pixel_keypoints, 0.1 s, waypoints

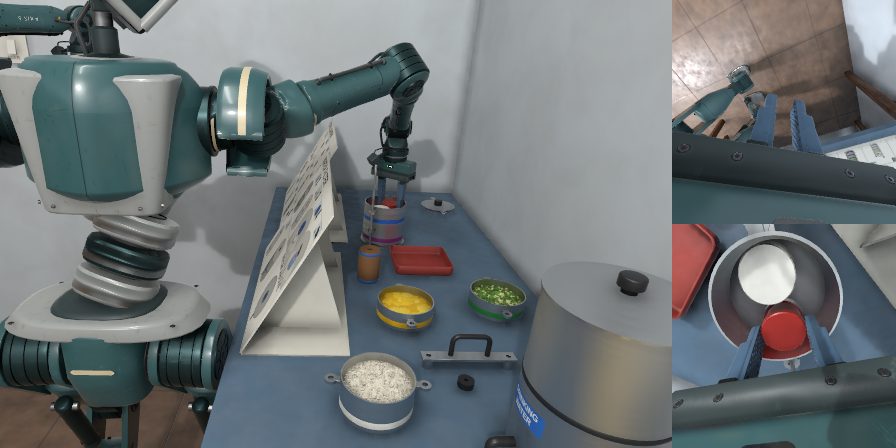R 150 -60 1276, -5 92 39, -83 -26 50, 47. L -609 -284 1158, -5 93 37, 56 -28 78, 18. Base. Camera 521, 5 -93 -38

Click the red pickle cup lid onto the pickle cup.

R557404500566472498540463501 L251254501266329501251331501 B500500500
